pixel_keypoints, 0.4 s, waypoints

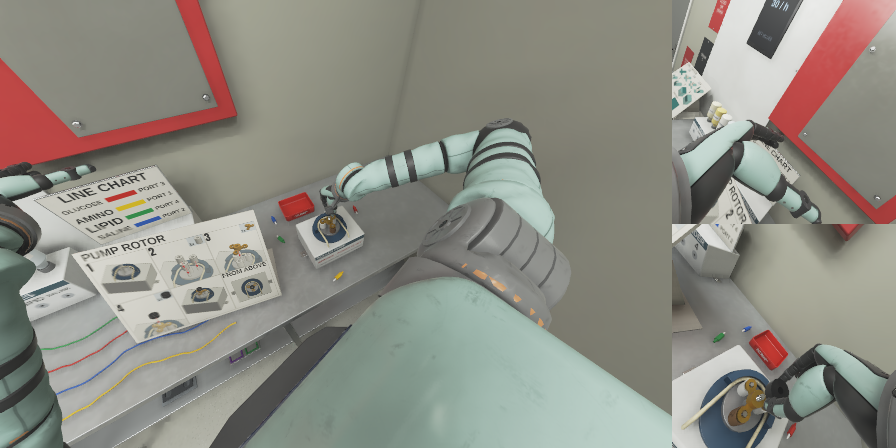R -23 -47 716, -1 62 78, -58 -64 50, 13, tips 13 21 105, 12 56 106, 6 37 53. L -397 -76 316, 9 -63 77, 99 1 -11, 81, tips 13 10 103, 18 -89 104, 3 -89 105. Base. Head -45 52. Camera 724, 0 -62 -79

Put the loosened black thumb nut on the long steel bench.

R480451475484496482481489475t501509498i502489497m500500500 L116499503250418502189419501 B501500500 E500500
